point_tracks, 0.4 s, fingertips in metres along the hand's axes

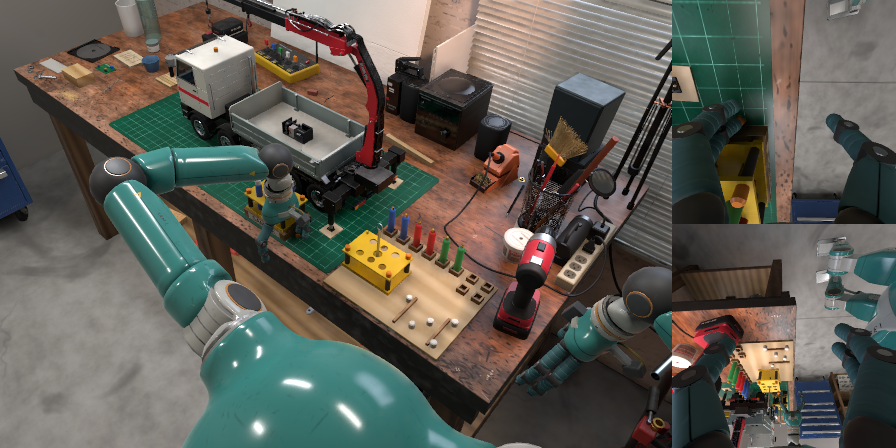R 339 214 860, -25 53 81, -67 51 -54, 110, tips 0 -64 146, 12 63 147, -12 63 147. L -120 45 1241, 1 73 69, -70 50 -52, 96, tips 0 57 145, 12 -56 147, -12 -57 146. Base. Camera 1735, 0 -73 -69
0: (595.4, 328.6, 0.763)
1: (565.0, 331.4, 0.895)
2: (528.0, 383.9, 0.825)
3 thumb: (0.000, -0.064, 0.146)
4 index: (0.012, 0.063, 0.147)
5 middle: (-0.012, 0.063, 0.147)
10: (278.8, 203.3, 1.159)
11: (263.8, 255.7, 1.211)
12: (301.3, 229.8, 1.271)
13 thumb: (0.000, 0.057, 0.145)
14 index: (0.012, -0.056, 0.147)
15 middle: (-0.012, -0.057, 0.146)
base: (0.000, 0.000, 0.000)

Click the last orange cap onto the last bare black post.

0: (595.4, 328.3, 0.763)
1: (565.0, 331.1, 0.895)
2: (528.0, 383.7, 0.825)
10: (278.7, 205.9, 1.157)
11: (263.5, 258.3, 1.209)
12: (300.8, 232.8, 1.269)
15 middle: (-0.012, -0.054, 0.147)
